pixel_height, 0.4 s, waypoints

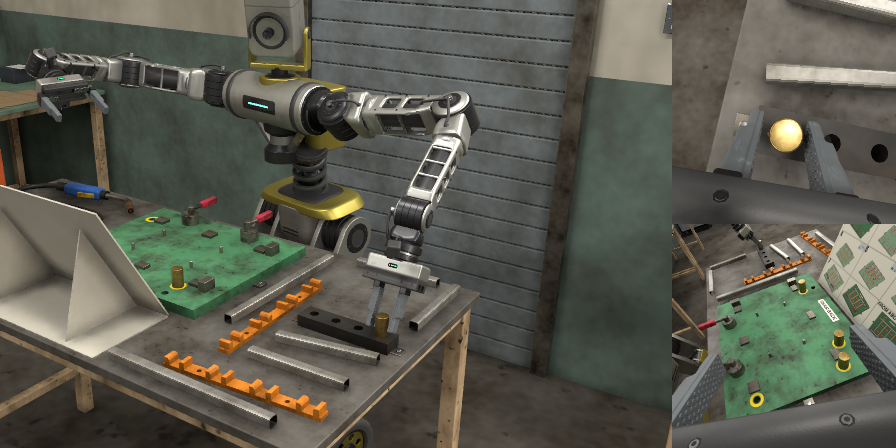R -603 422 1785, 65 42 -64, -70 0 -71, 110. L 96 676 1228, -27 86 -42, -84 0 54, 35. Base. Camera 726, 1 36 93, 100 -2 0

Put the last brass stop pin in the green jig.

R080111304 L381322050501501500465 B500500500
